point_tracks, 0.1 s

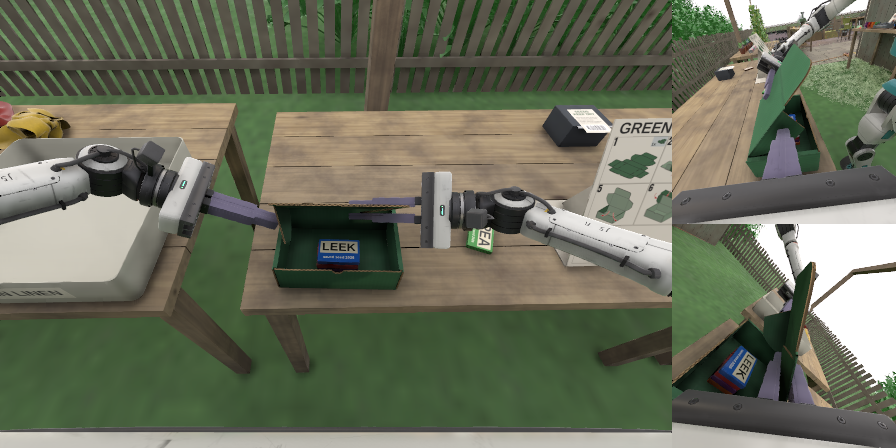R 38 -27 549, -96 -2 27, 1 -100 -4, 12. L -118 -6 531, 88 29 37, 0 80 -60, 0. Base. Head 0 53. Camera 1361, 0 -61 -79
0: (421.4, 209.4, 0.517)
1: (355.0, 217.3, 0.550)
2: (355.2, 200.6, 0.548)
10: (201.4, 199.0, 0.486)
11: (269.9, 224.1, 0.525)
12: (271.4, 215.4, 0.537)
base: (0.000, 0.000, 0.000)
head: (0.000, 0.919)

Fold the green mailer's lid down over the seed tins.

0: (420.0, 216.3, 0.519)
1: (353.9, 219.6, 0.552)
2: (354.0, 208.9, 0.549)
10: (203.2, 204.3, 0.489)
11: (271.2, 229.1, 0.527)
12: (272.7, 220.3, 0.539)
head: (-0.003, 0.918)
